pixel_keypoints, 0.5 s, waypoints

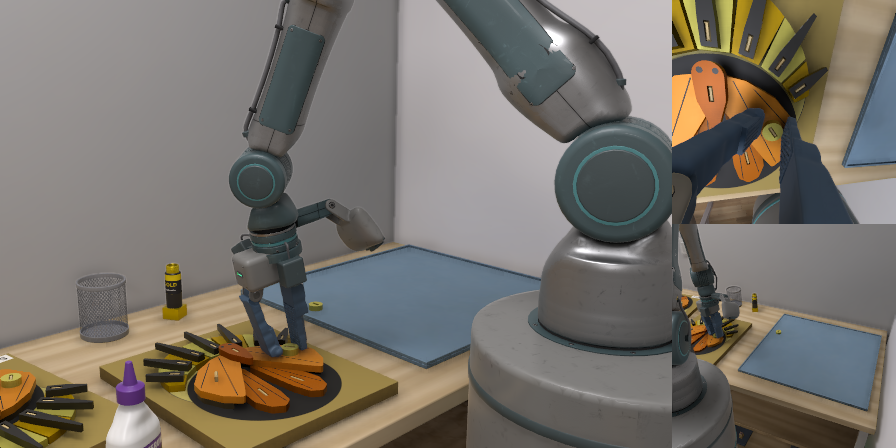R -59 166 1087, 16 93 33, 83 -30 46, 26. Base. Camera 472, 0 -97 -24

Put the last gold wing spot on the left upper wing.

R446536507445660506477642505 B500500500
